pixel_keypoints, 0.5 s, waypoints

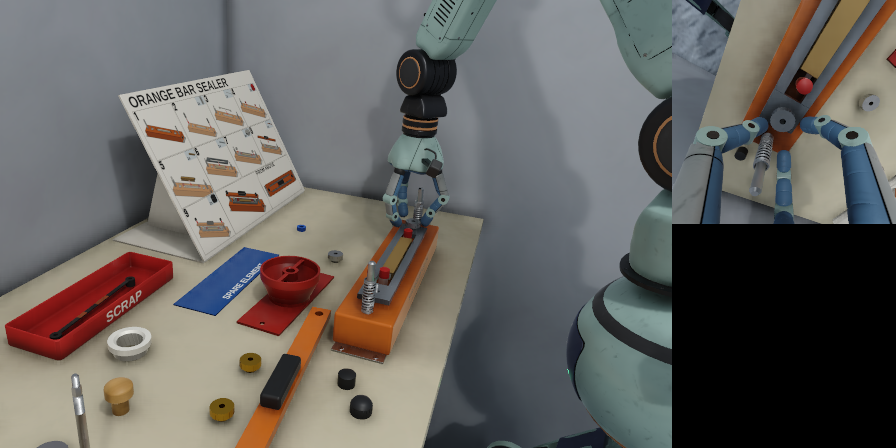R 131 -15 997, -6 92 38, -94 -18 28, 43, tips 0 -29 147, 26 15 147, -26 15 147. Base. Camera 437, 7 -92 -38

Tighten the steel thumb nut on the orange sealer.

R578397466587501469554492467t500502499i500500500m500500500 B500500500
